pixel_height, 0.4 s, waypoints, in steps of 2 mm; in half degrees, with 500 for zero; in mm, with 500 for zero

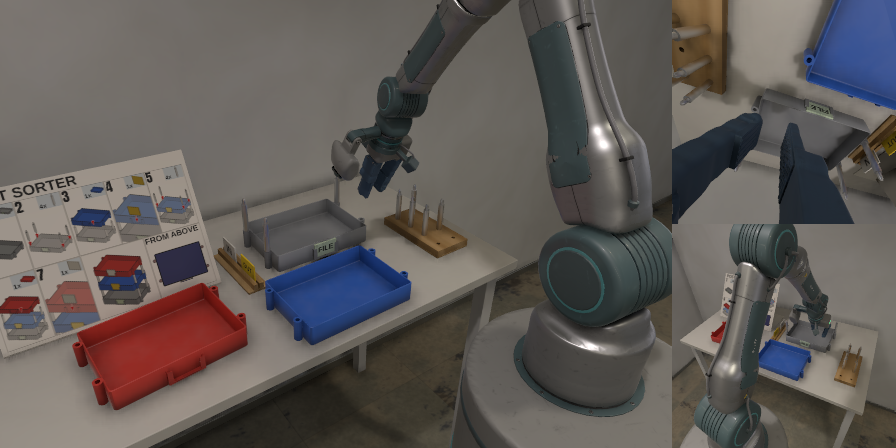R 68 508 1049, -23 92 31, -81 0 -58, 25. Camera 1465, 0 49 87, 100 0 0

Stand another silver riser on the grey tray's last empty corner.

R426189466500512500500
